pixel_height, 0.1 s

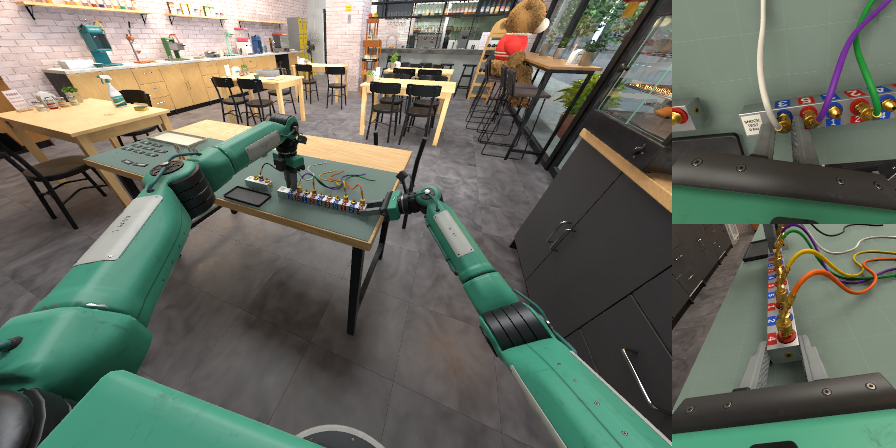R 99 452 623, -86 38 33, 36 0 93, 35. L -163 422 727, 0 100 -1, 77 0 -64, 18. Camera 472, 0 64 77, 100 0 0

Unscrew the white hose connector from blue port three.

R364208020500500500490 L291185050500548499492
